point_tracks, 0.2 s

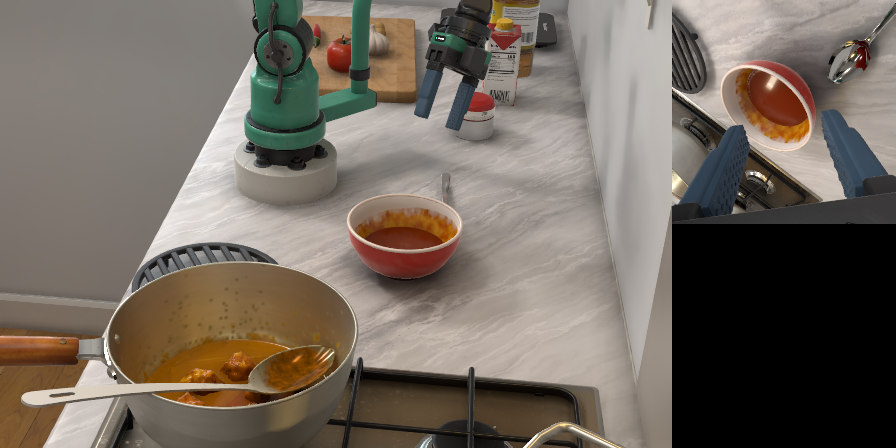R 129 -137 1333, -32 95 6, 74 21 64, 47. Camera 1606, 1 -87 -50
0: (469.6, 21.0, 1.326)
1: (420.1, 105.8, 1.311)
2: (456.5, 120.4, 1.354)

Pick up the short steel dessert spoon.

0: (466.8, 37.8, 1.371)
1: (423.1, 124.0, 1.371)
2: (465.3, 134.1, 1.395)
